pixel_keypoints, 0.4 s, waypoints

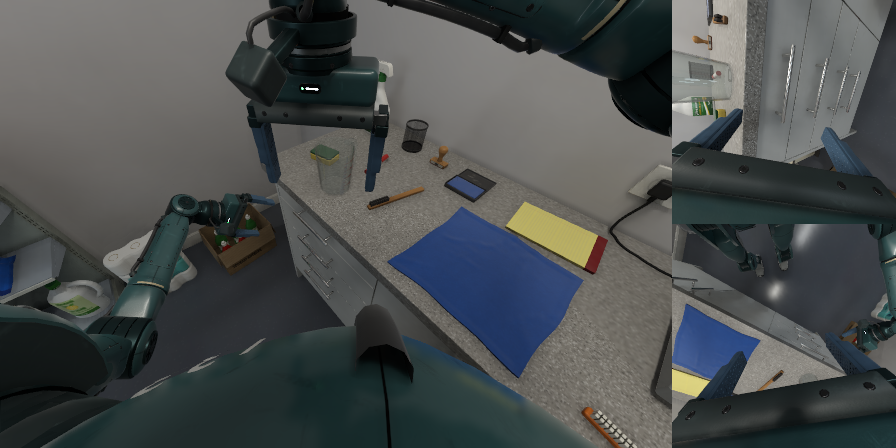R -18 -60 298, 0 67 74, -99 -10 9, 110. L -222 -17 725, 69 7 72, -51 76 41, 110. Base. Head 8 48. Camera 669, 0 -67 -74

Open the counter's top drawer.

R478257501 L403500538434528526449477534 B500500500 E501500
